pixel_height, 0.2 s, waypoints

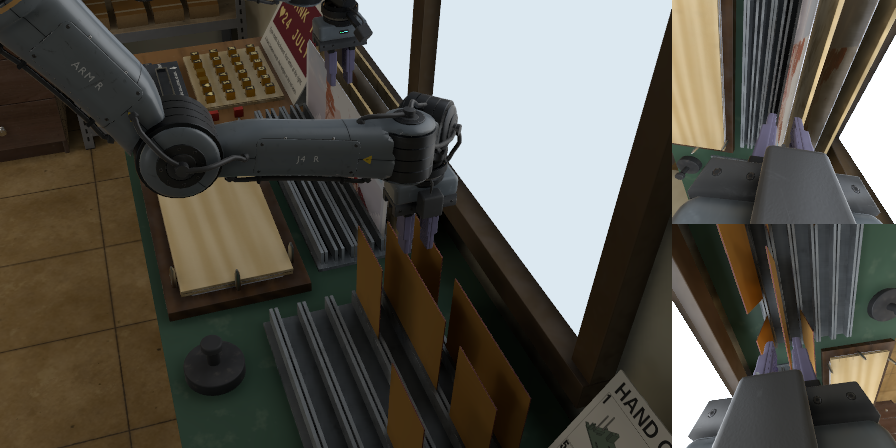R 121 776 905, 0 100 1, -95 0 -31, 25. L 8 775 1401, 0 100 0, 95 0 32, 23. Base. Camera 1021, 0 64 77, 100 0 0

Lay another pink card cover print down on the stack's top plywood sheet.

R413268188500500500500 L340093206500501500500 B500500500
